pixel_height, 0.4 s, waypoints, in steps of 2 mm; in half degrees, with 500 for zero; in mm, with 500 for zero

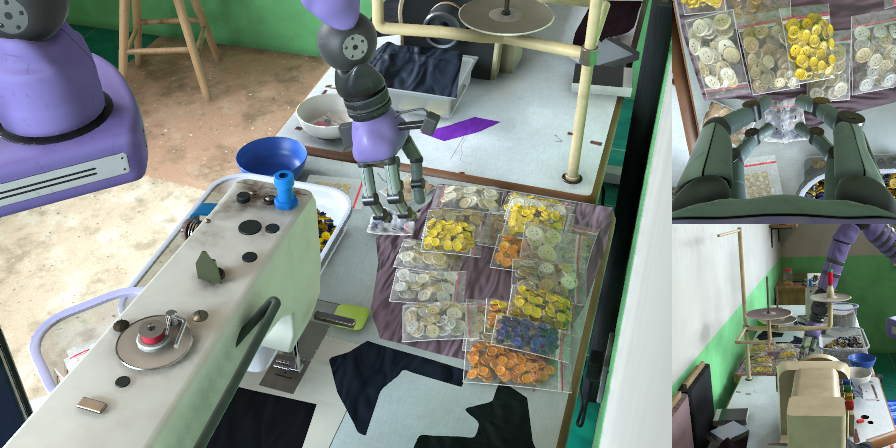R 59 735 1009, 27 96 -11, -36 0 -93, 25, tips 18 -20 147, 18 21 147, -18 21 147, -18 -21 147. Camera 1532, -3 60 80, 100 5 0

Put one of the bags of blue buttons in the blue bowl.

R402211392500499500499t500501500i500499500m500499500r500500500
